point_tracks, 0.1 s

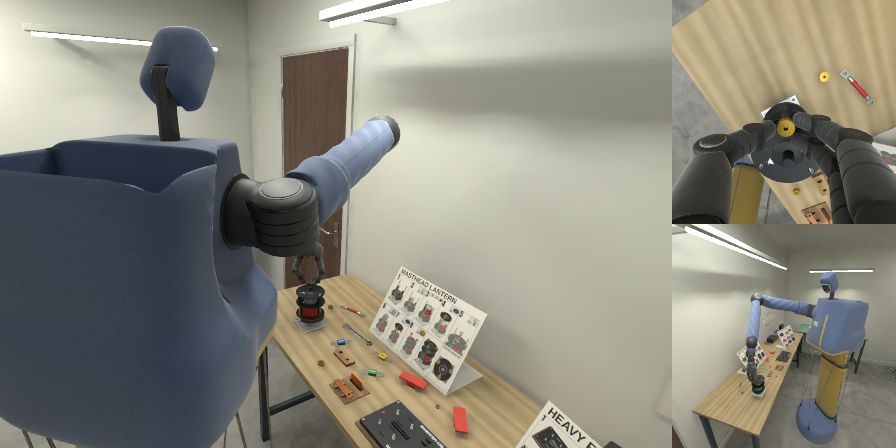R -115 236 1630, -3 95 32, 100 3 2, 20, tips 0 -22 177, 15 21 178, -15 20 178. Base. Camera 1780, 3 -95 -32
0: (308.1, 252.6, 1.591)
1: (303.1, 278.7, 1.630)
2: (312.5, 278.9, 1.630)
3: (0.000, -0.022, 0.177)
4: (0.015, 0.021, 0.178)
5: (-0.015, 0.020, 0.178)
base: (0.000, 0.000, 0.000)

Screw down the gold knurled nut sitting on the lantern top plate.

0: (308.0, 253.3, 1.592)
1: (304.1, 279.9, 1.626)
2: (311.3, 279.1, 1.635)
3: (0.000, -0.017, 0.177)
4: (0.015, 0.016, 0.178)
5: (-0.015, 0.014, 0.178)
